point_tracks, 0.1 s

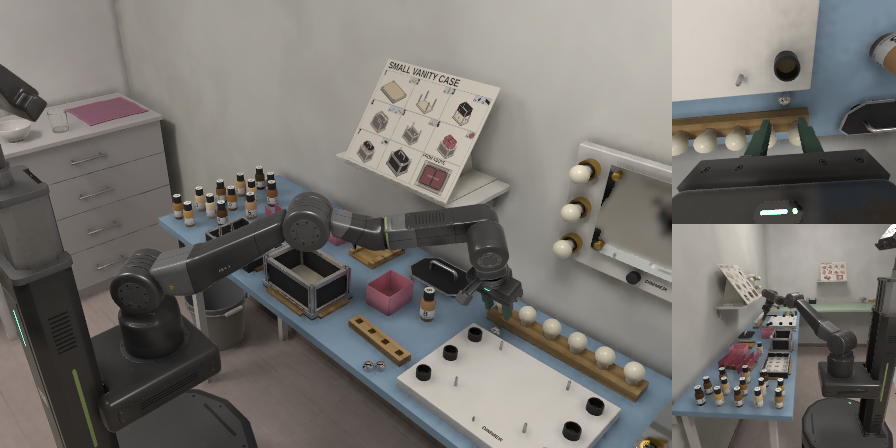R 366 191 1326, 29 65 70, -67 -38 63, 38. Base. Camera 908, 0 -87 -50
0: (491.9, 276.7, 1.242)
1: (508.6, 314.2, 1.307)
2: (486.7, 302.1, 1.344)
base: (0.000, 0.000, 0.000)

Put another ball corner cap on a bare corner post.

0: (492.9, 281.7, 1.254)
1: (509.7, 318.5, 1.319)
2: (487.9, 306.4, 1.356)
